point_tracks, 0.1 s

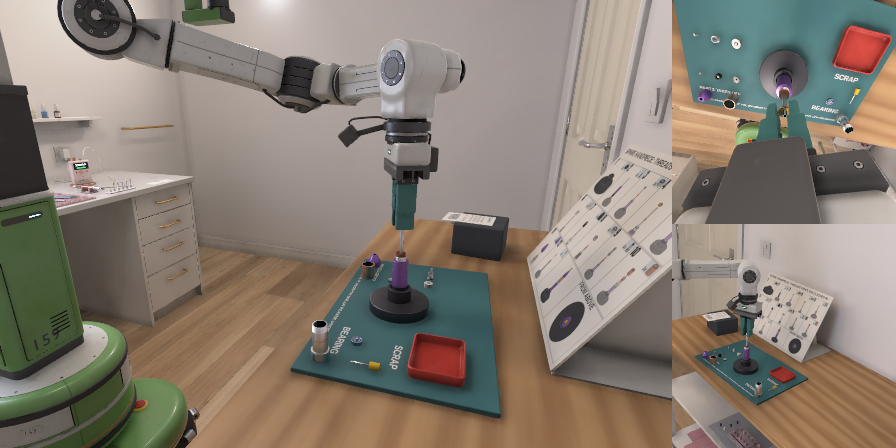R 106 -6 614, 1 96 29, 7 29 -95, 13. Base. Camera 340, 0 -96 -29
0: (405.3, 142.2, 0.579)
1: (399.4, 216.0, 0.630)
2: (404.3, 222.0, 0.598)
base: (0.000, 0.000, 0.000)

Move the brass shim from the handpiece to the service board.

0: (405.7, 130.4, 0.573)
1: (399.6, 206.1, 0.623)
2: (404.2, 211.1, 0.594)
